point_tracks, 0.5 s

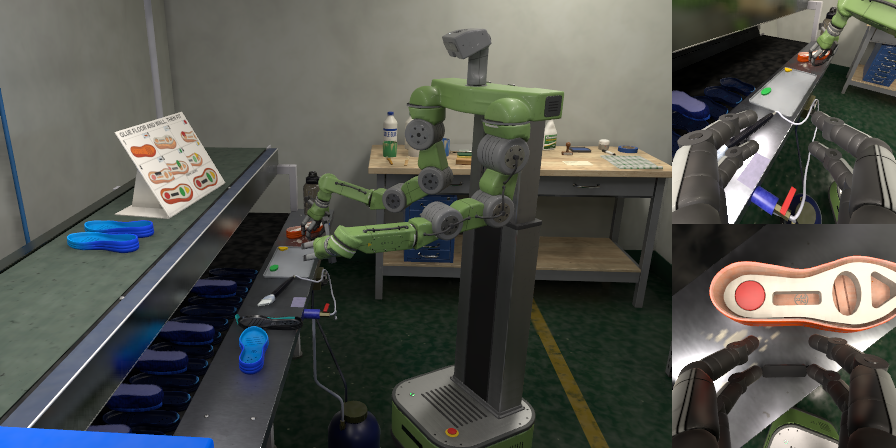R -100 37 2456, -28 79 54, 66 -25 71, 51, tips 18 -33 147, 18 34 146, -18 33 147, -18 -33 146. L -56 84 1842, -32 14 94, 93 -13 34, 55, tips 19 36 147, 18 -36 147, -18 -36 146, -18 36 147. Base. Camera 869, -1 -94 -33
0: (318.7, 209.0, 2.391)
1: (305.4, 234.1, 2.431)
2: (317.0, 229.7, 2.481)
3: (0.018, -0.033, 0.147)
4: (0.018, 0.034, 0.146)
5: (-0.018, 0.033, 0.147)
6: (-0.018, -0.033, 0.146)
10: (329.2, 245.7, 1.729)
11: (328.5, 247.9, 1.854)
12: (306.1, 251.3, 1.829)
13: (0.019, 0.036, 0.147)
14: (0.018, -0.036, 0.147)
15: (-0.018, -0.036, 0.146)
16: (-0.018, 0.036, 0.147)
base: (0.000, 0.000, 0.000)

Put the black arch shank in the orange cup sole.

0: (318.7, 209.0, 2.391)
1: (306.0, 233.8, 2.434)
2: (316.4, 229.9, 2.478)
3: (0.018, -0.030, 0.146)
4: (0.018, 0.029, 0.145)
5: (-0.018, 0.029, 0.146)
6: (-0.018, -0.030, 0.146)
10: (329.2, 245.8, 1.729)
11: (328.4, 247.9, 1.854)
12: (306.0, 251.3, 1.829)
14: (0.018, -0.035, 0.147)
15: (-0.018, -0.035, 0.146)
